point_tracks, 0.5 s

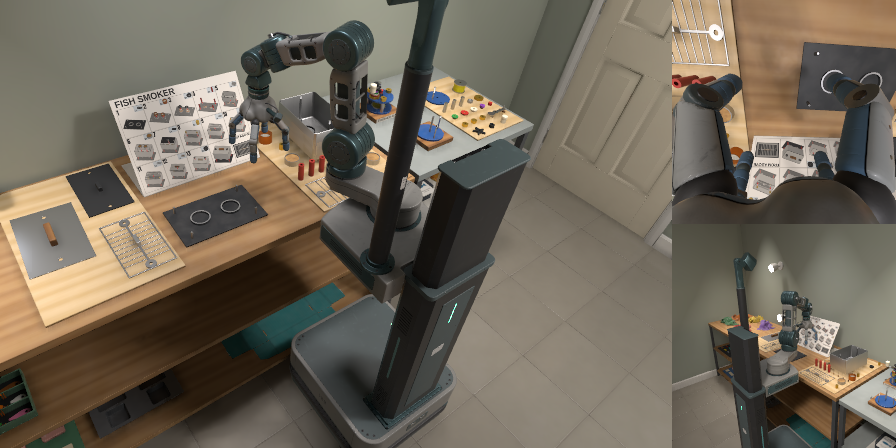R -233 -248 1515, -9 74 67, -99 -13 1, 144, tips 0 -81 158, 82 0 158, 0 82 158, -82 0 158. Base. Camera 1063, 9 -73 -68
0: (257.8, 106.1, 1.435)
1: (285.1, 144.8, 1.515)
2: (231.6, 138.0, 1.516)
3: (0.000, -0.081, 0.158)
4: (0.082, 0.000, 0.158)
5: (0.000, 0.082, 0.158)
6: (-0.082, 0.000, 0.158)
base: (0.000, 0.000, 0.000)

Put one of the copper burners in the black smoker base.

0: (280.1, 88.4, 1.525)
1: (297.1, 126.7, 1.598)
2: (260.2, 120.7, 1.602)
3: (0.000, -0.057, 0.157)
4: (0.060, 0.000, 0.157)
5: (0.000, 0.060, 0.157)
6: (-0.060, 0.000, 0.157)
